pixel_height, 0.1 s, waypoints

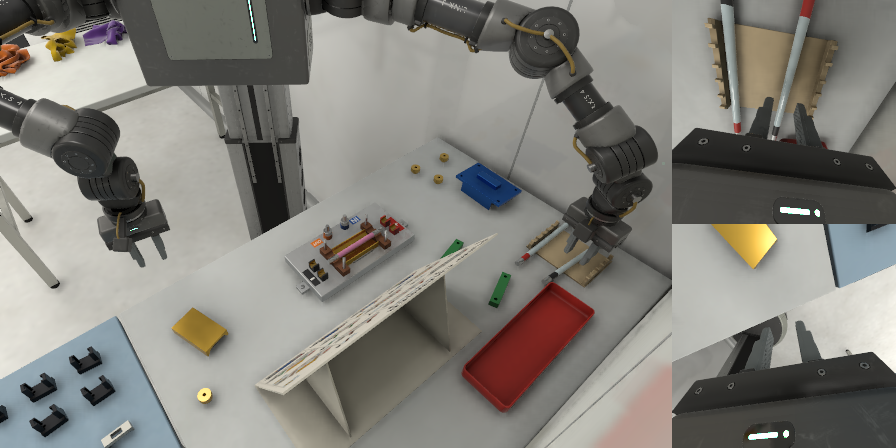R -390 674 546, 0 100 0, -89 0 -45, 32. L 513 750 597, 0 100 0, 54 0 -84, 30. Base. Camera 797, -2 73 68, 100 2 0

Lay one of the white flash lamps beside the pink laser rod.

R151255123500500500500 L571260022 B501500500
